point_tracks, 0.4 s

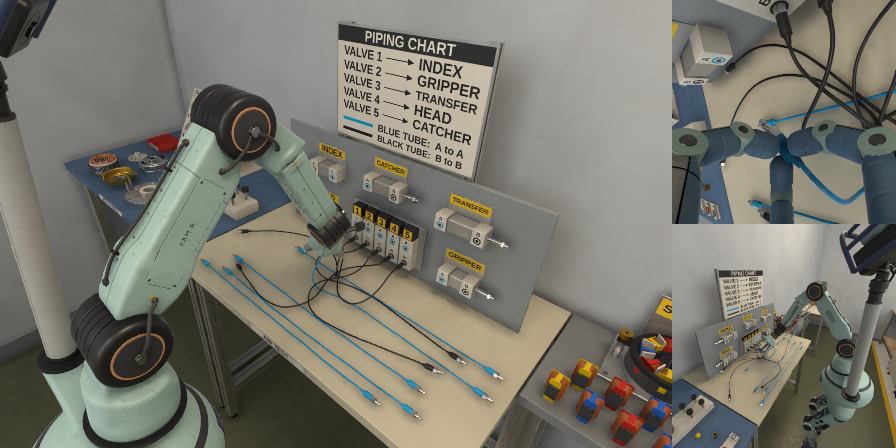R -30 57 1175, -6 21 98, -19 96 -21, 10, tips 0 -13 132, 12 5 133, -12 5 132. Base. Camera 799, 0 -84 -55
0: (325.8, 236.0, 1.058)
1: (325.4, 238.5, 1.179)
2: (323.2, 249.0, 1.172)
3: (0.000, -0.013, 0.132)
4: (0.012, 0.005, 0.133)
5: (-0.012, 0.005, 0.132)
base: (0.000, 0.000, 0.000)

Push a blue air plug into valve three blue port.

0: (338.4, 236.1, 1.030)
1: (344.1, 239.8, 1.149)
2: (340.9, 246.5, 1.146)
4: (0.004, 0.004, 0.128)
5: (-0.004, 0.005, 0.127)
